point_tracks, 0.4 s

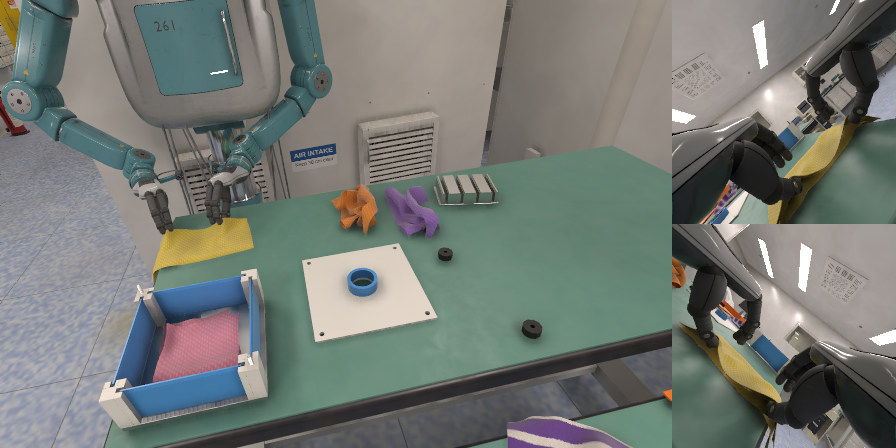R -388 9 857, 37 93 -4, 32 -16 -93, 27, tips 15 26 124, 21 68 125, 4 68 125. L -273 -11 871, -2 100 -8, 15 8 99, 27, tips 15 -26 124, 21 -68 125, 4 -68 125. Base. Camera 503, -8 -81 -57
0: (148.6, 178.8, 0.862)
1: (167.7, 228.4, 0.879)
2: (165.6, 225.3, 0.835)
3: (0.015, 0.026, 0.124)
4: (0.021, 0.068, 0.125)
5: (0.004, 0.068, 0.125)
10: (220.8, 167.8, 0.881)
11: (223.1, 219.1, 0.894)
12: (214.1, 217.3, 0.848)
13: (0.015, -0.026, 0.124)
14: (0.021, -0.068, 0.125)
15: (0.004, -0.068, 0.125)
base: (0.000, 0.000, 0.000)

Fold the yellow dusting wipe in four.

0: (148.3, 172.8, 0.873)
1: (167.2, 221.9, 0.890)
2: (165.2, 218.6, 0.847)
4: (0.021, 0.068, 0.126)
10: (222.5, 161.8, 0.892)
11: (224.7, 212.5, 0.906)
12: (215.9, 210.4, 0.860)
14: (0.021, -0.067, 0.125)
